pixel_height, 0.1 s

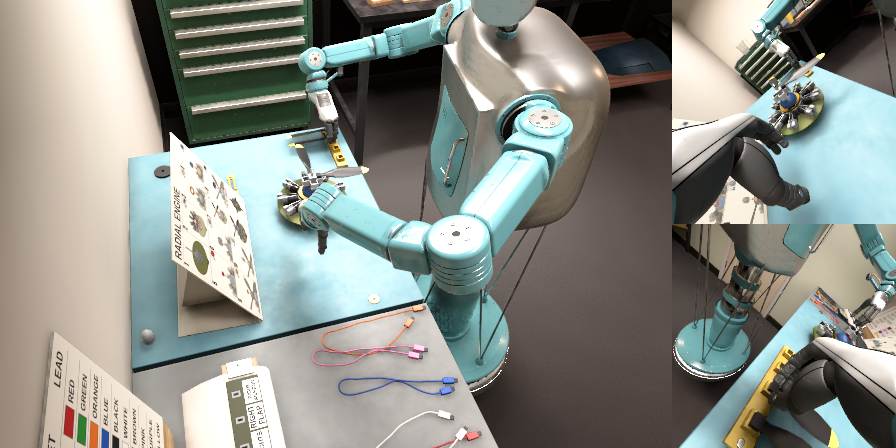R -3 925 1260, 5 100 3, 29 1 -96, 11, tips 15 33 125, 21 60 126, 4 59 126. L -33 848 775, 0 100 0, 36 0 -93, 63, tips 15 -8 125, 22 -86 126, 4 -85 125. Base. Camera 962, 1 72 69, 100 -2 0

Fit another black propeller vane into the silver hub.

R329134036500500500489t502511496i499491496m500496497 L314235113500500500501t500501500i500500500m500500500 B500500500
